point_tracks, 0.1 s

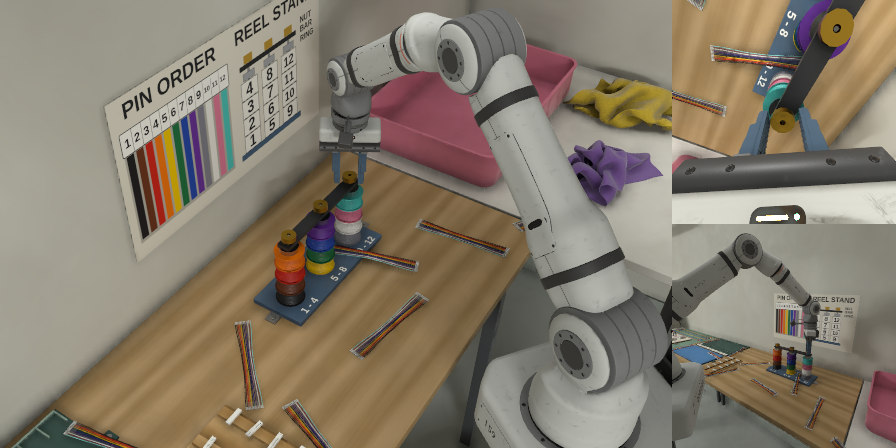R 25 -92 1530, -1 75 66, -100 -2 1, 34. Base. Camera 1896, 1 -75 -66
0: (349.1, 122.6, 1.450)
1: (362.1, 175.0, 1.529)
2: (333.7, 174.6, 1.530)
base: (0.000, 0.000, 0.000)

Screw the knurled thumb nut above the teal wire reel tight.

0: (349.2, 122.5, 1.450)
1: (358.2, 174.9, 1.530)
2: (337.7, 174.6, 1.530)
